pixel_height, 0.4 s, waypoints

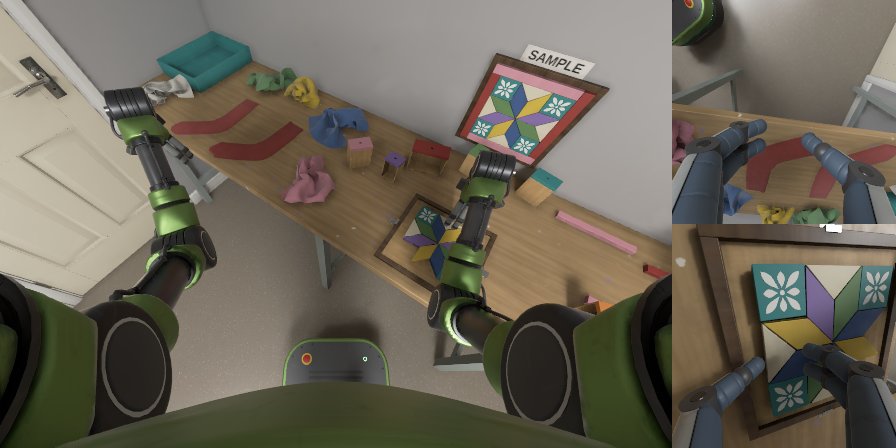R 372 692 417, -16 96 -24, -55 -29 -78, 41, tips 0 -30 145, 12 28 147, -12 28 147. L -482 579 582, 12 98 17, -84 1 54, 37, tips 0 28 146, 12 -27 147, -12 -27 146. Base. Head 0 60. Camera 747, 0 87 50, 100 0 0

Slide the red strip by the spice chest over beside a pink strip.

R463204126517500488501t500500500i500501500m500500500 L179153167500500500499t500500500i500500499m500500500 B500500500 E501500
